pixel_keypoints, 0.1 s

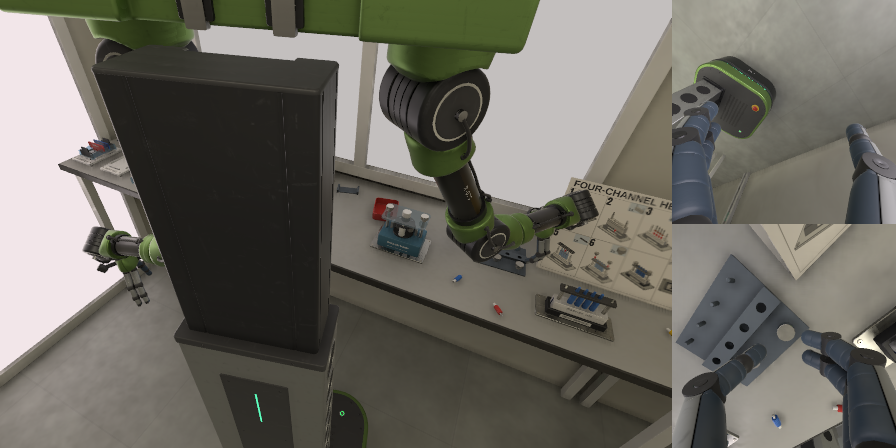R 588 89 1106, -3 78 63, 41 58 -70, 36, tips 0 -27 145, 12 26 146, -12 26 147. L -620 200 1153, 19 81 55, -31 -48 82, 126, tips 0 75 145, 12 -74 147, -12 -74 147. Base. Camera 1663, 4 -78 -63

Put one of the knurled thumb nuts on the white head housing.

R701497501680535498692549504t500502500i500498500m500498500 L291548500 B500500500
